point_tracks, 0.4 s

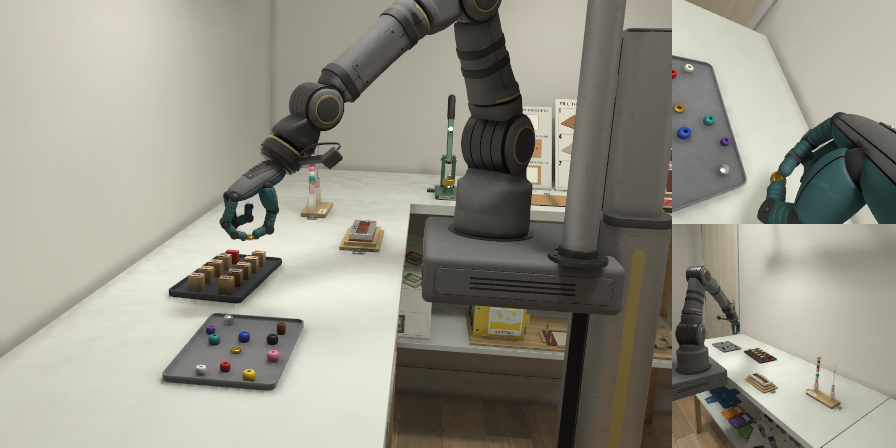R -124 24 1010, -4 97 22, -89 7 -44, 2, tips 15 29 90, 15 49 91, 5 37 53. Base. Camera 1174, 3 -97 -23
0: (248.3, 155.3, 0.984)
1: (254.9, 239.1, 1.015)
2: (240.1, 240.3, 1.005)
3: (0.015, 0.029, 0.090)
4: (0.015, 0.049, 0.091)
5: (0.005, 0.037, 0.053)
base: (0.000, 0.000, 0.000)

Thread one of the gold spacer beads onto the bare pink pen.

0: (236.6, 88.4, 1.047)
1: (242.9, 169.5, 1.076)
2: (229.7, 169.6, 1.070)
3: (0.016, 0.033, 0.088)
4: (0.016, 0.044, 0.089)
